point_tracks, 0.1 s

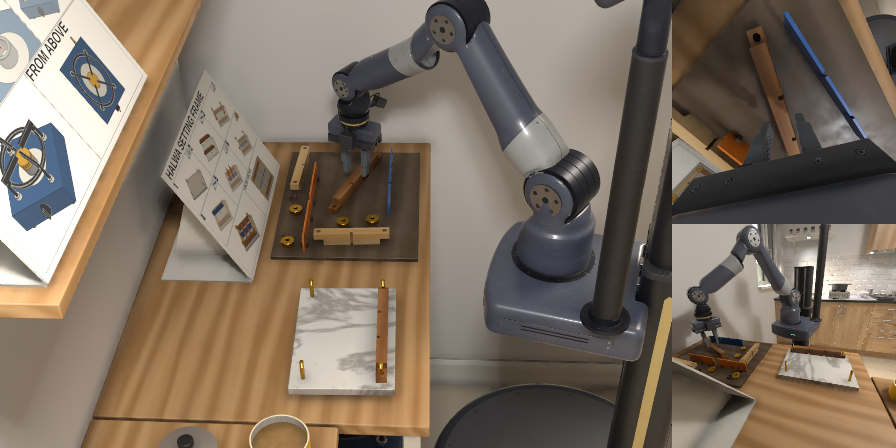R 46 -127 2182, 5 79 61, 89 24 -38, 34. Base. Camera 2138, -4 -79 -61
0: (353.3, 122.0, 2.109)
1: (344.4, 164.6, 2.192)
2: (366.0, 169.9, 2.172)
base: (0.000, 0.000, 0.000)

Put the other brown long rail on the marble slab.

0: (353.5, 128.7, 2.118)
1: (344.6, 170.7, 2.202)
2: (366.1, 176.1, 2.181)
